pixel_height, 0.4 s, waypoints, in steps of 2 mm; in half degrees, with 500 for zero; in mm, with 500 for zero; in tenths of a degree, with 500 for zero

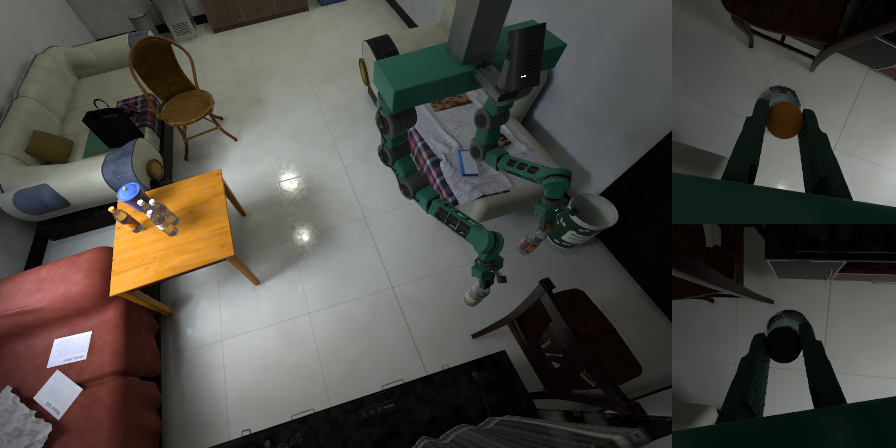R 486 1162 380, 21 92 -33, -84 0 -53, 29. L 789 1162 621, 16 92 -36, -92 0 -40, 29. Base. Camera 1990, -8 86 51, 100 9 0

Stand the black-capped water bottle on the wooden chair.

R486285415500500500471 L549232415500500500471
